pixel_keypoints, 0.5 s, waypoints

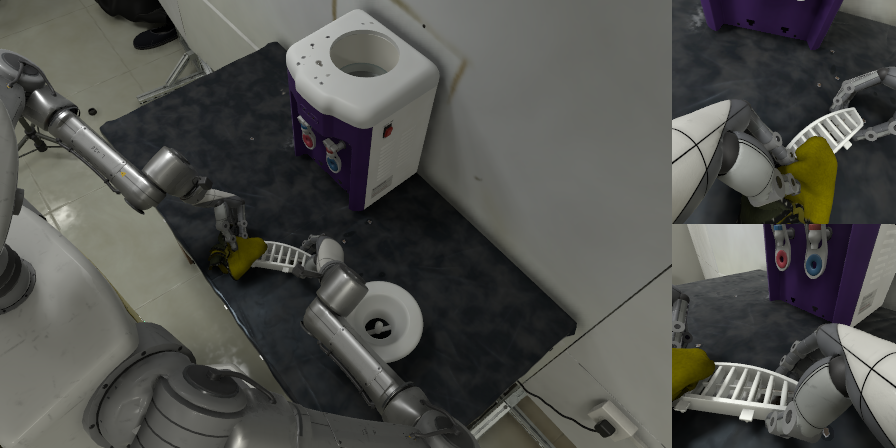R -77 85 1188, -55 27 79, 31 -81 50, 40, tips 14 21 134, 25 79 136, 7 76 135, -11 72 131. L -221 40 1179, 27 93 24, -50 34 -79, 4, tips 15 -32 136, 26 -52 135, 3 -53 136, -11 -45 128. Base. Camera 1088, 1 -52 -85

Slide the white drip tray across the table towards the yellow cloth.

R494535500463566503470541497t502520496i499489498m500494498r500497499 L385447494399523497404519492t506457481i493520490m502513493r500498501 B500500500
